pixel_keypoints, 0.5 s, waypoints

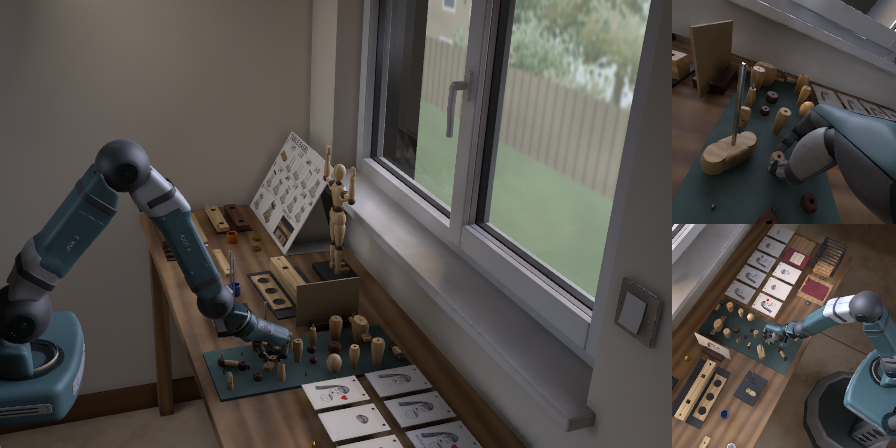R -142 305 1775, -2 73 68, 100 2 0, 7, tips 15 30 124, 16 60 125, 7 44 66. Base. Camera 1004, 4 -92 -39

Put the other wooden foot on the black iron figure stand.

R409585506405639505414637507t501509498i501492498m500501497
